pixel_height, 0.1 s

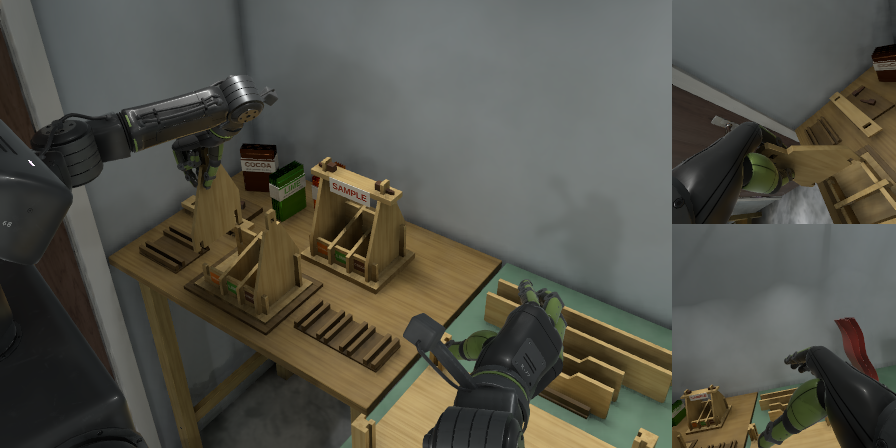R 143 581 587, -17 55 82, 84 -35 41, 96, tips 15 -12 123, 21 106 124, 4 106 125, -13 107 122, -28 104 102. L -284 772 1178, -11 99 -12, 82 2 -57, 2, tips 15 -38 125, 24 -55 126, 5 -56 125, -10 -43 55, -22 -42 51. Base. Camera 1027, -2 60 80, 100 4 0

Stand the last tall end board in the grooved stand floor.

R486320446500500500500 L203180250501500499498t506475490i497513495m500510494r500500500l500500500 B500500500
